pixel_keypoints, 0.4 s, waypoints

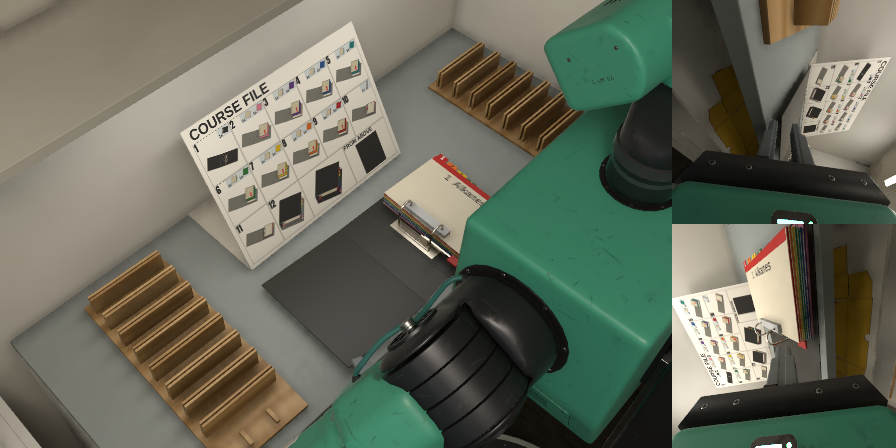R 249 47 1425, -61 -18 77, 35 81 47, 0. L 41 248 1331, -35 -48 80, -7 -84 -54, 20. Base. Camera 2086, 0 -61 -79

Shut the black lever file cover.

R722475504664444500672482510 L543771514515688512516714512 B500500500
